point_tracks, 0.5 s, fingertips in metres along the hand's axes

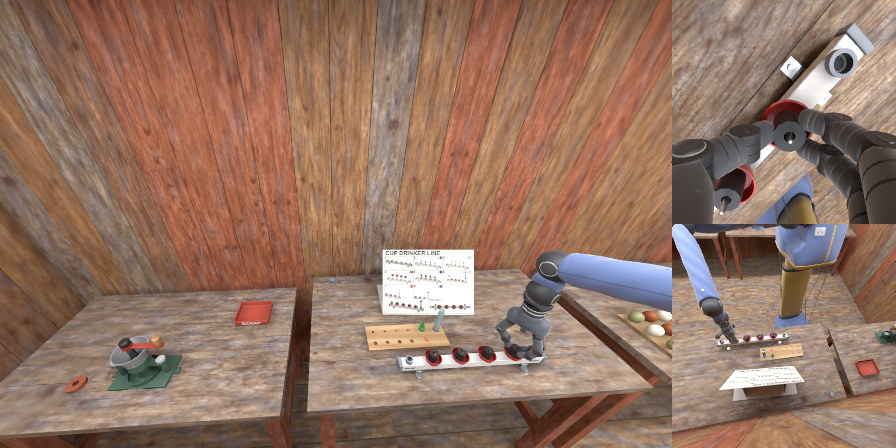R 646 440 808, 5 89 46, 66 32 -68, 19, tips 0 -19 176, 15 23 178, -15 23 178. Base. Camera 886, -1 -87 -49
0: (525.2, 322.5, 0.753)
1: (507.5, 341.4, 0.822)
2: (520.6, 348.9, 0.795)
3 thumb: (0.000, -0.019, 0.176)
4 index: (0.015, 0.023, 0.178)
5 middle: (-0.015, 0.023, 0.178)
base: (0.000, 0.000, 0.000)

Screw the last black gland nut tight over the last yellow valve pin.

0: (527.8, 321.1, 0.756)
1: (513.8, 341.5, 0.820)
2: (516.6, 347.6, 0.798)
3 thumb: (0.000, -0.007, 0.171)
4 index: (0.015, 0.011, 0.174)
5 middle: (-0.015, 0.013, 0.175)
